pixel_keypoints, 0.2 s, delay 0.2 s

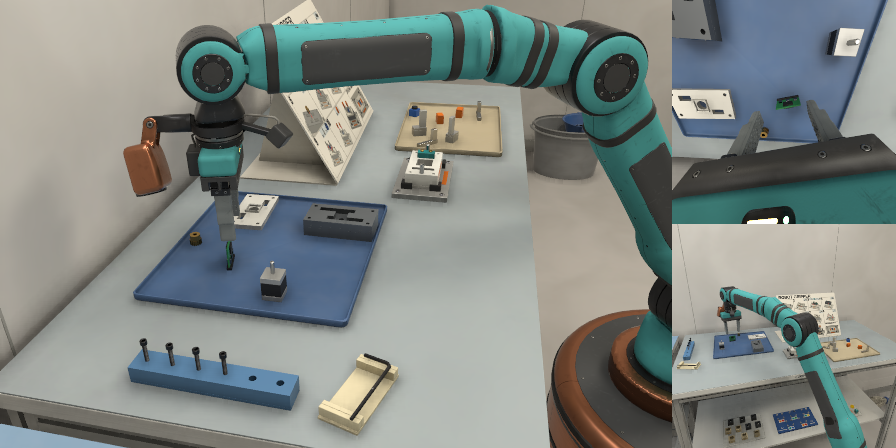R -152 -6 884, 3 87 49, 6 49 -87, 62. Camera 495, -2 -87 -48

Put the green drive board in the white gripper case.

R380387501393483500386524500
